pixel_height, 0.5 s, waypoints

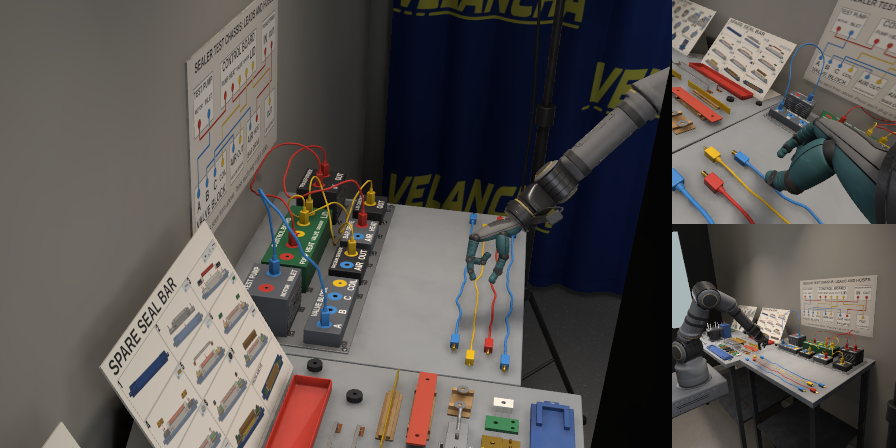R 295 862 1546, -13 90 -41, -99 -12 5, 12, tips 12 22 104, 13 56 106, 5 36 62. Base. Camera 969, 2 44 90, 100 -3 0

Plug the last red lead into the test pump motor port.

R490321036458513491501t500500500i500500500m500500500 B500500500
